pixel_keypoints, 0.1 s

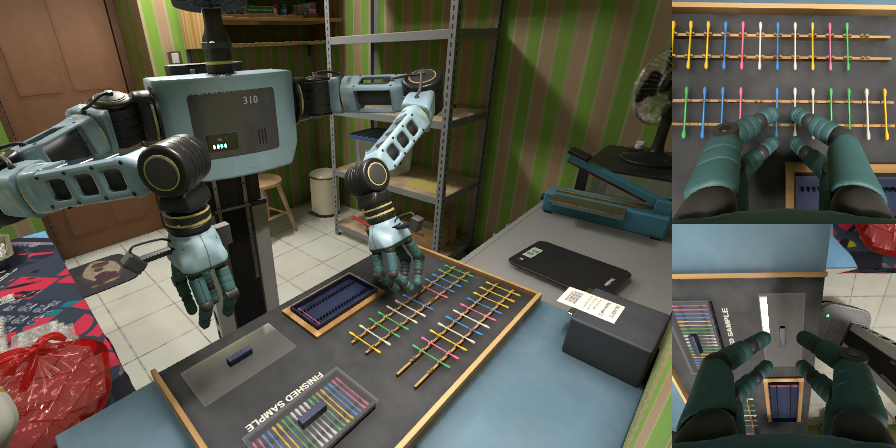R -191 125 564, 4 90 43, -68 -29 67, 26, tips 19 -21 131, 19 21 131, -19 21 131, -19 -21 131. L 138 117 740, 36 93 7, -73 32 -61, 9, tips 19 13 131, 19 -13 131, -19 -13 131, -19 13 131. Base. Camera 492, -4 -90 -43

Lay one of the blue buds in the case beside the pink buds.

R357517500381633497365612502t500500500i500500500m500500500r500500500 L551509515571596513578588507t500501500i500500500m500500500r500500500 B500500500
